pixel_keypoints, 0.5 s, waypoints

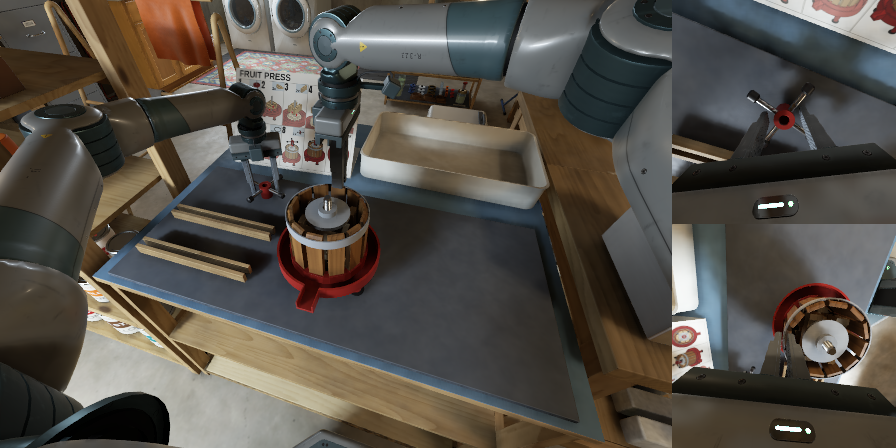R 7 -95 603, 1 68 74, -29 71 -65, 11. L -212 -109 854, 0 69 72, 98 -15 15, 57. Base. Head 17 46. Camera 583, 0 -69 -72

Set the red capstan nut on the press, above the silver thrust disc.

R502353501504426500500439499 L421393500433444495426445506 B500500500
